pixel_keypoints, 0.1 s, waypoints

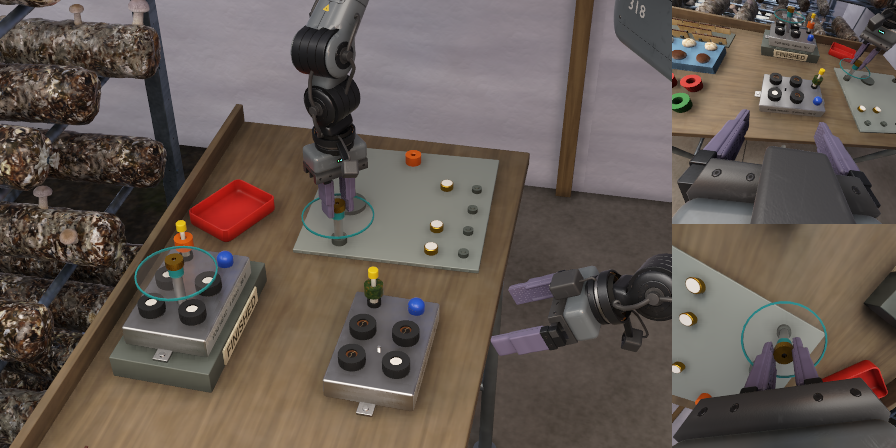R 3 -32 1714, 4 79 62, -89 31 -33, 26. L 237 127 1370, -79 24 57, 35 -59 73, 94. Base. Camera 1111, -5 -79 -61

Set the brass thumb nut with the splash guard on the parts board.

R498383501517463502486479499 L756612500 B500500500
